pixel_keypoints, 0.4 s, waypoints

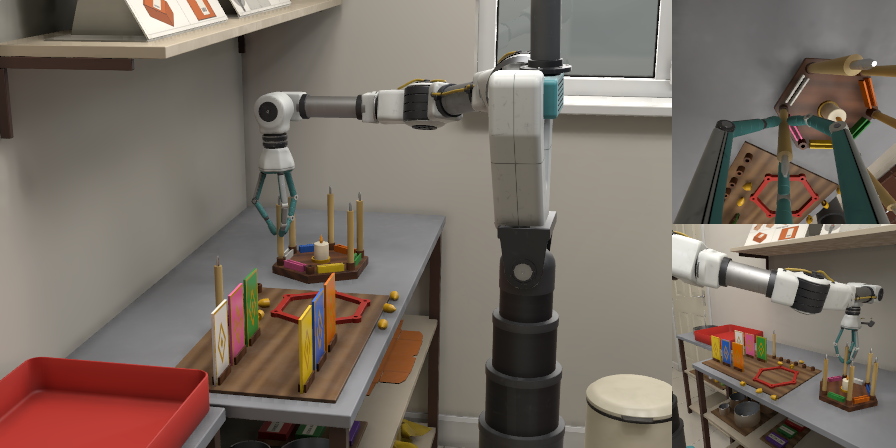R -134 15 2523, 4 97 23, 98 1 -20, 12, tips 0 -12 200, 10 6 200, -11 6 201. Base. Camera 793, -1 -96 -27

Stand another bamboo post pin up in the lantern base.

R441439501439512501449512501i499500500m501500500 B500500500
